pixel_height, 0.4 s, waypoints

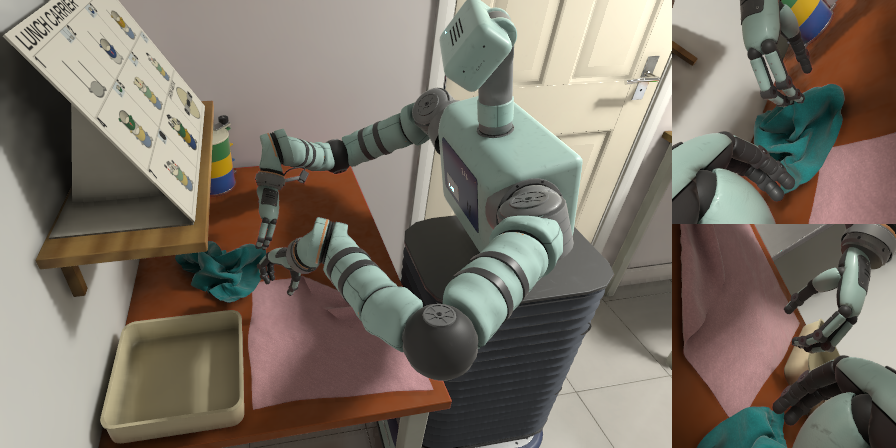R -158 660 840, -30 95 -6, 9 -3 -100, 40, tips 13 13 105, 18 65 106, 4 66 105. L -107 667 701, -14 99 1, 81 13 -58, 40, tips 12 -13 105, 18 -65 105, 4 -66 105. Base. Camera 753, 1 59 80, 100 -1 0

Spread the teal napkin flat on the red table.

R221238056501499494501t500500500i500500500m500500500 L231278056494497507500t500500500i500499500m500500500 B500500500
